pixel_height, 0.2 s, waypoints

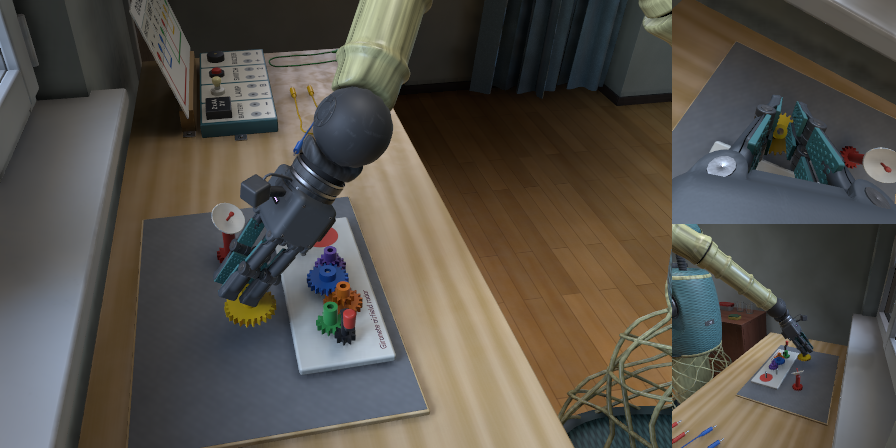R -114 519 567, -58 79 -21, -35 0 94, 17. Camera 619, 0 61 80, 100 0 0

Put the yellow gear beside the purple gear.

R257247118500500499493
